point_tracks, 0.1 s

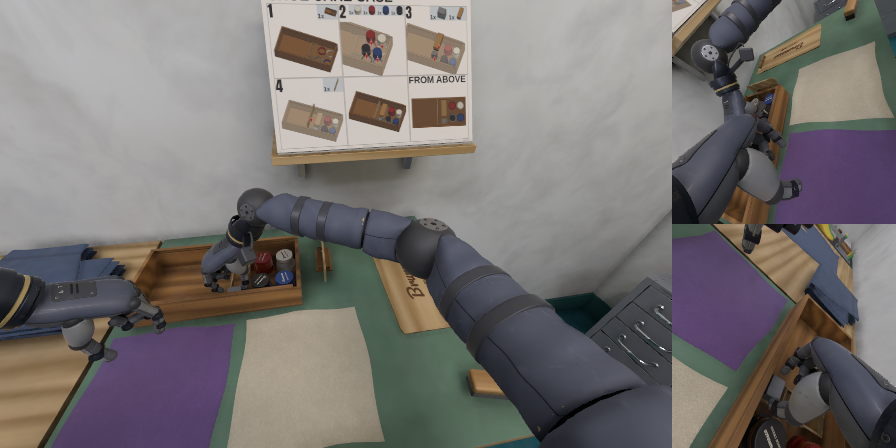R -239 144 582, 5 77 63, -98 16 -12, 22, tips 15 21 124, 15 73 125, 6 43 72, -10 41 63, -21 39 58. L -311 179 392, 0 80 60, -75 40 -53, 31, tips 15 -15 124, 15 -78 125, 6 -44 74, -9 -41 66, -21 -39 59. Base. Head -11 37. Camera 1322, 0 -80 -60
0: (212.1, 248.9, 0.506)
1: (240.1, 284.2, 0.585)
2: (221.2, 287.6, 0.580)
3: (0.015, 0.021, 0.124)
4: (0.015, 0.073, 0.125)
5: (0.006, 0.043, 0.072)
6: (-0.010, 0.041, 0.063)
7: (-0.021, 0.039, 0.058)
10: (87.7, 288.8, 0.320)
11: (113.4, 349.8, 0.378)
12: (152.3, 328.6, 0.405)
13: (0.015, -0.015, 0.124)
14: (0.015, -0.078, 0.125)
15: (0.006, -0.044, 0.074)
16: (-0.009, -0.041, 0.066)
17: (-0.021, -0.039, 0.059)
base: (0.000, 0.000, 0.000)
head: (-0.201, 0.642)

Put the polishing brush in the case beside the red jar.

0: (218.9, 238.3, 0.483)
1: (248.1, 276.5, 0.561)
2: (229.0, 278.4, 0.561)
5: (0.006, 0.043, 0.073)
6: (-0.010, 0.041, 0.065)
7: (-0.021, 0.039, 0.059)
10: (87.6, 288.9, 0.319)
11: (113.1, 350.1, 0.378)
12: (152.3, 328.6, 0.405)
